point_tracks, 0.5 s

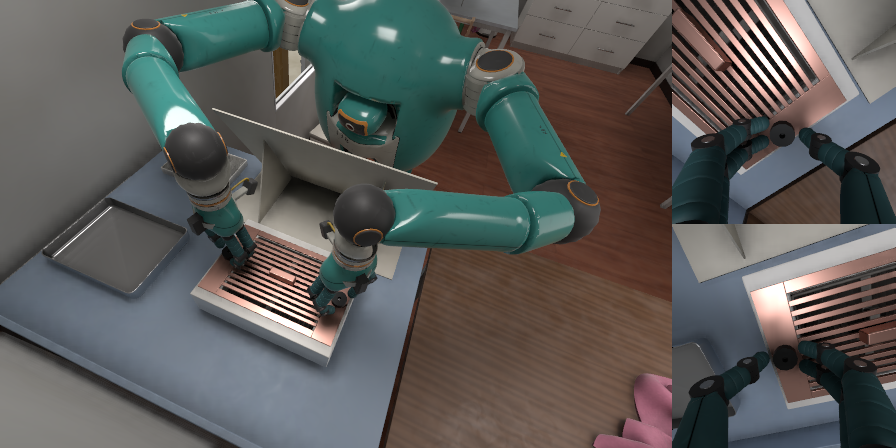R -202 47 585, -10 59 80, 82 51 -27, 31, tips 0 -25 146, 12 23 146, -12 24 146. L 8 130 551, -11 60 79, 89 -30 34, 32, tips 0 25 145, 12 -24 147, -12 -24 147. Base. Camera 606, 10 -61 -79
0: (214.5, 207.5, 0.489)
1: (218.1, 240.8, 0.592)
2: (237.8, 255.2, 0.578)
3: (0.000, -0.025, 0.146)
4: (0.012, 0.023, 0.146)
5: (-0.012, 0.024, 0.146)
10: (349.1, 262.3, 0.456)
11: (352.3, 290.7, 0.560)
12: (326.3, 301.8, 0.542)
13: (0.000, 0.025, 0.145)
14: (0.012, -0.024, 0.147)
15: (-0.012, -0.024, 0.147)
base: (0.000, 0.000, 0.000)

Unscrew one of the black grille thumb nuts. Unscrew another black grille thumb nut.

0: (214.7, 207.5, 0.489)
1: (219.7, 242.4, 0.590)
2: (236.5, 253.5, 0.579)
3: (0.000, -0.020, 0.146)
4: (0.012, 0.019, 0.146)
5: (-0.012, 0.020, 0.146)
10: (349.1, 262.3, 0.456)
11: (349.6, 291.5, 0.559)
12: (329.1, 301.0, 0.544)
13: (0.000, 0.020, 0.145)
14: (0.012, -0.019, 0.147)
15: (-0.012, -0.019, 0.147)
